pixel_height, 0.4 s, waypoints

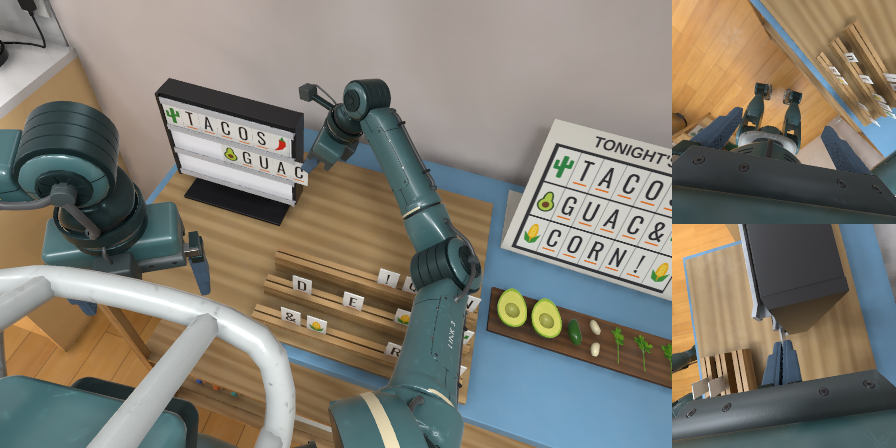R -11 637 627, -44 89 14, 31 0 95, 1. L -179 452 238, 0 100 0, 97 0 24, 110. Base. Camera 832, 5 80 60, 100 -7 0

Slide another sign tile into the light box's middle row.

R301161195500500500499 L146291380
